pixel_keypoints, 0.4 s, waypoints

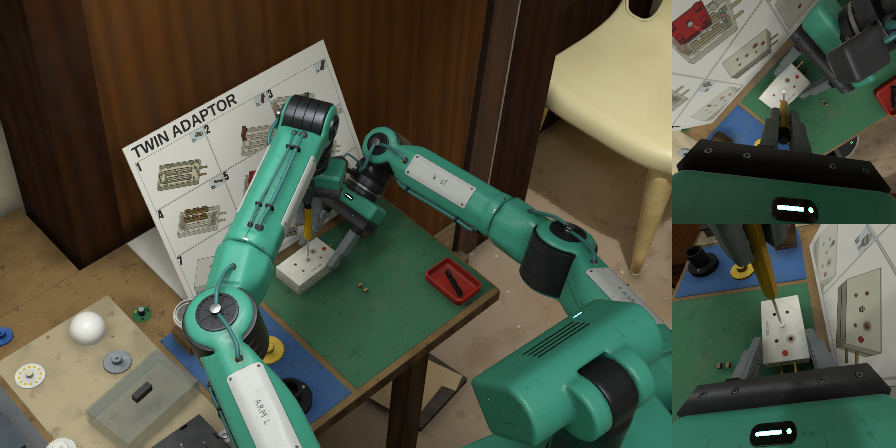R -28 46 1932, -56 82 7, -72 -53 46, 57. L -45 -13 1836, -2 67 74, 98 18 -13, 13. Camera 1493, 2 -67 -74

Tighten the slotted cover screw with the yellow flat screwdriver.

R522454501497556502469525500 L472411502477488503465489500
